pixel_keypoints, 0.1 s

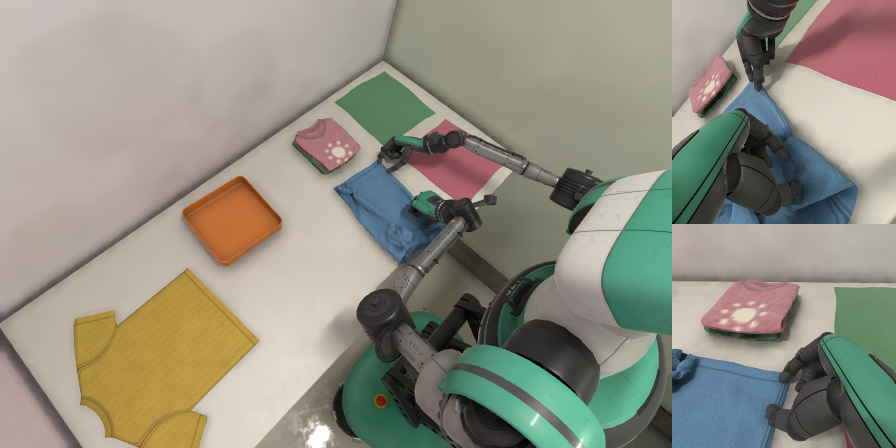R 152 -182 1214, -58 68 46, -61 -73 31, 15, tips 15 26 124, 15 69 126, 6 44 74, -10 40 67, -21 39 60. L 252 -21 1133, -10 46 88, 44 81 -38, 13, tips 15 -27 124, 15 -67 125, 6 -43 74, -10 -41 66, -21 -39 60. Base. Camera 992, 10 -46 -88

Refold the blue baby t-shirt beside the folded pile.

R574366501553418500543404502t500500500i500500500m500500500r500500500l499500500 L599455501588492503584483500t500500500i499500500m500500500r500500500l500500500
